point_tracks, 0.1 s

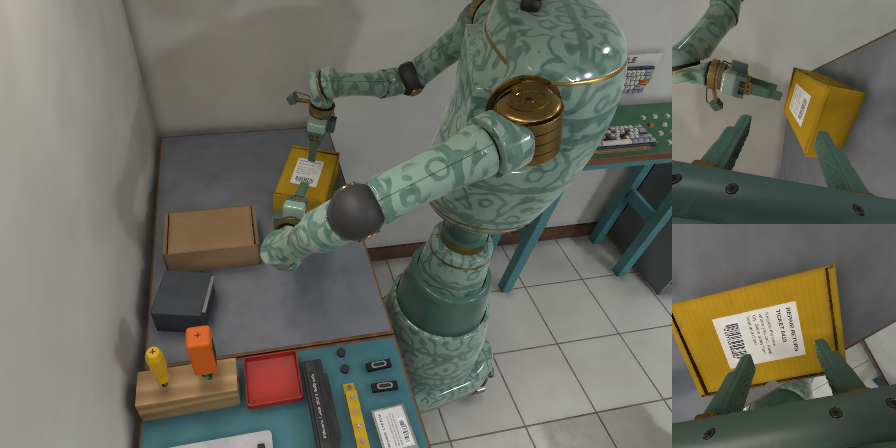R -60 -212 1383, -16 67 72, 16 -70 69, 66. L -81 -57 1192, 14 -55 82, -10 82 56, 70. Base. Camera 990, 6 -69 -72
0: (319.5, 112.6, 1.297)
1: (310.6, 157.3, 1.354)
2: (316.5, 139.2, 1.413)
10: (291.0, 226.8, 1.093)
11: (300.5, 214.9, 1.218)
12: (302.9, 183.6, 1.167)
base: (0.000, 0.000, 0.000)

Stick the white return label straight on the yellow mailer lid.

0: (325.9, 99.1, 1.316)
1: (316.4, 145.3, 1.367)
2: (322.9, 125.1, 1.437)
10: (290.9, 226.8, 1.094)
11: (300.5, 215.0, 1.218)
12: (302.8, 183.7, 1.167)
